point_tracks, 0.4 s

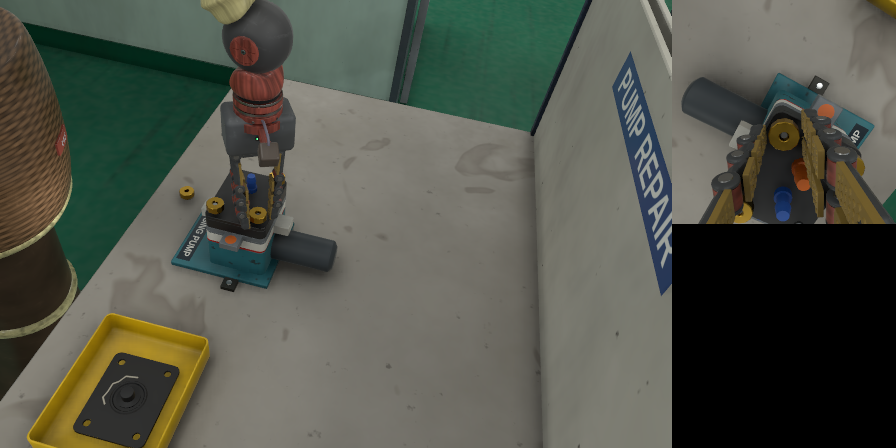R -119 -25 837, -10 70 71, -95 14 -28, 32. Camera 737, 10 -70 -71
0: (257.1, 143.6, 0.753)
1: (273.9, 204.5, 0.845)
2: (240.0, 209.1, 0.830)

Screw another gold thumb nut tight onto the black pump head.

0: (256.7, 143.9, 0.752)
1: (264.7, 199.8, 0.850)
2: (249.0, 214.1, 0.825)
